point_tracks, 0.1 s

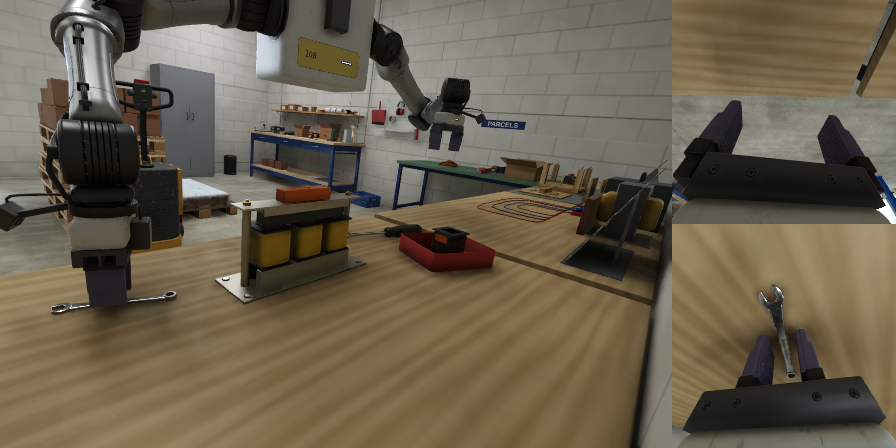R -292 84 438, -10 96 25, -40 -27 88, 30. L 358 -255 1110, -10 96 27, -81 8 -58, 94. Base. Camera 252, 10 -96 -27
0: (103.2, 197.3, 0.407)
1: (106.6, 296.7, 0.416)
2: (113.8, 279.7, 0.460)
10: (450.6, 107.4, 1.077)
11: (432.5, 144.7, 1.076)
12: (453.9, 146.5, 1.143)
base: (0.000, 0.000, 0.000)

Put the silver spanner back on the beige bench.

0: (115.4, 165.7, 0.424)
1: (105.4, 267.7, 0.397)
2: (118.3, 251.2, 0.478)
10: (450.5, 107.4, 1.077)
11: (432.4, 144.7, 1.076)
12: (453.8, 146.5, 1.143)
